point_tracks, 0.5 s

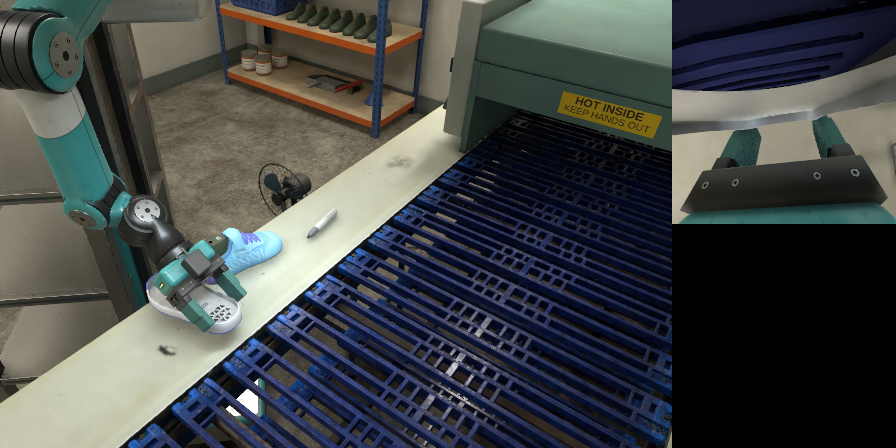R -185 135 825, 67 74 2, 54 -51 67, 64. Camera 688, 1 -79 -61
0: (169.8, 251.4, 0.822)
1: (201.6, 323.2, 0.797)
2: (237.7, 290.8, 0.853)

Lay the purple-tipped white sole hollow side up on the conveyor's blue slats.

0: (172.8, 250.9, 0.818)
1: (207.3, 321.0, 0.796)
2: (238.9, 292.3, 0.845)
